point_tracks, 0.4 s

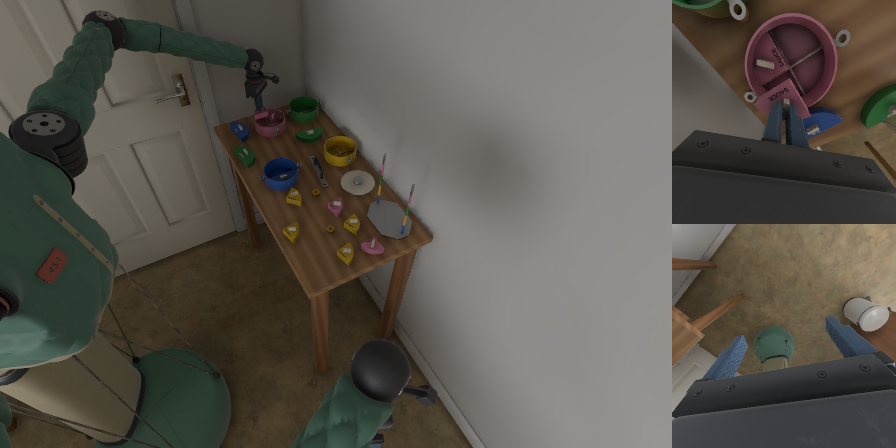R 61 345 756, -2 63 78, 6 78 -63, 110. L -326 -499 1720, -1 63 78, -28 74 -61, 7. Base. Camera 1129, 2 -63 -78
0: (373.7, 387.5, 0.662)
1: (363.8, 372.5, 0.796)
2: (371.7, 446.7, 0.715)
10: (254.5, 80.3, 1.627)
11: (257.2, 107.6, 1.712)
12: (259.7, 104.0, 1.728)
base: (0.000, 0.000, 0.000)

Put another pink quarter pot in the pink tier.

0: (373.5, 387.6, 0.662)
1: (363.7, 372.5, 0.796)
2: (371.5, 446.7, 0.715)
10: (255.0, 82.1, 1.631)
11: (258.0, 108.8, 1.718)
12: (259.9, 106.1, 1.730)
